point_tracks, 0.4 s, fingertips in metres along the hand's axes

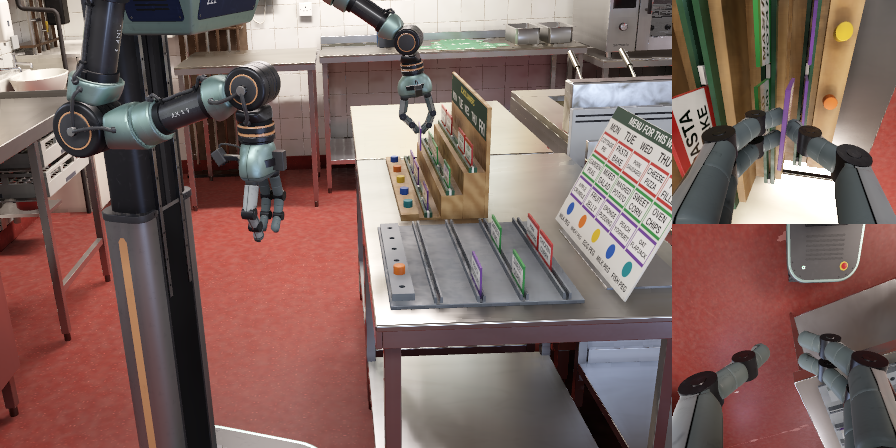R -120 5 1226, 4 94 35, 32 -34 88, 26, tips 0 -22 146, 12 21 147, -12 21 147. L 226 -260 1985, 17 91 38, -99 15 6, 0, tips 0 9 145, 12 -7 147, -12 -8 146. Base. Camera 594, -4 -94 -35
0: (257.4, 156.0, 1.184)
1: (257.1, 230.8, 1.205)
2: (268.3, 221.2, 1.246)
3 thumb: (0.000, -0.022, 0.146)
4 index: (0.012, 0.021, 0.147)
5 middle: (-0.012, 0.021, 0.147)
10: (413.3, 82.6, 1.940)
11: (415.2, 127.1, 1.986)
12: (422.6, 125.9, 1.985)
13 thumb: (0.000, 0.009, 0.145)
14 index: (0.012, -0.007, 0.147)
15 middle: (-0.012, -0.008, 0.146)
base: (0.000, 0.000, 0.000)

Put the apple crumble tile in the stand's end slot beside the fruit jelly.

0: (257.3, 155.8, 1.184)
1: (257.0, 230.6, 1.206)
2: (268.1, 221.0, 1.246)
3 thumb: (0.000, -0.023, 0.146)
4 index: (0.012, 0.021, 0.146)
5 middle: (-0.012, 0.021, 0.146)
10: (408.2, 86.0, 2.029)
11: (409.6, 128.2, 2.078)
12: (416.8, 127.2, 2.076)
13 thumb: (0.000, 0.000, 0.141)
14 index: (0.012, -0.001, 0.145)
15 middle: (-0.012, -0.001, 0.143)
